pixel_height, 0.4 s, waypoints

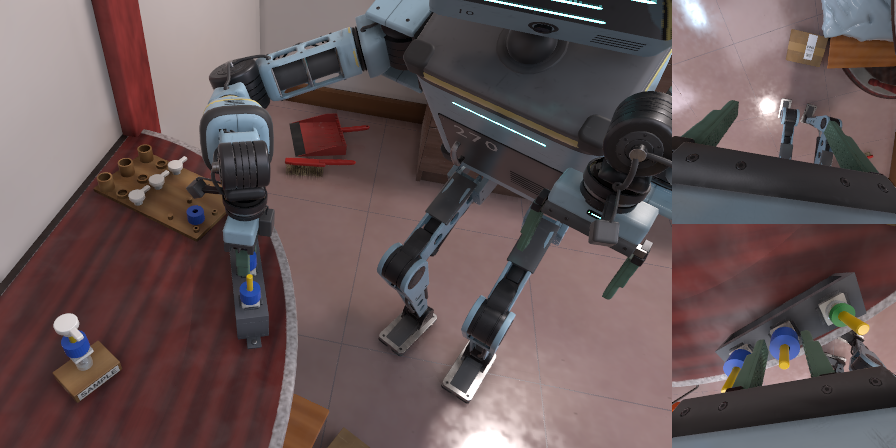R -95 713 622, -1 100 0, 9 0 100, 43. L 350 508 465, 0 100 0, -77 0 63, 110. Base. Camera 805, 6 70 71, 100 -9 0

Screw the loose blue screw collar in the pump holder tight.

R246257092501398500500 L566263297 B500500500
